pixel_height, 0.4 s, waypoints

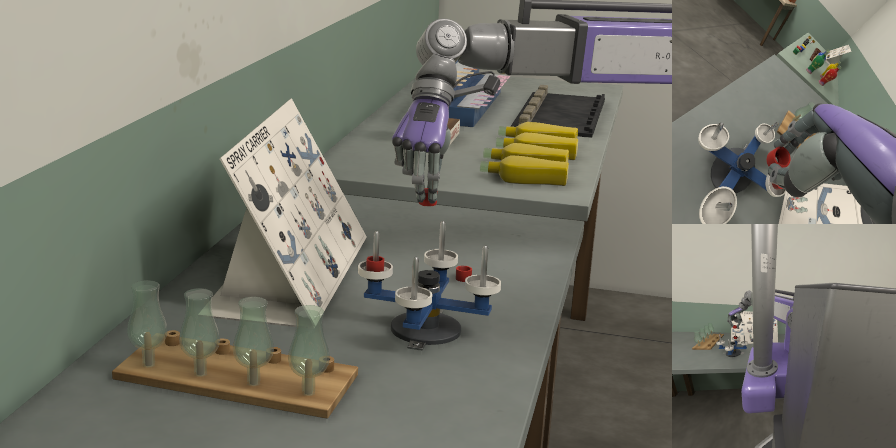R 151 499 1582, 0 100 1, -29 1 -96, 20, tips 15 30 122, 24 64 123, 6 66 122, -8 28 64, -17 31 57. Base. Camera 720, 1 33 94, 100 -2 0

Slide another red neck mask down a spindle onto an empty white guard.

R418210219499500500486t501513496i499493498m500493498r500500499l501500502
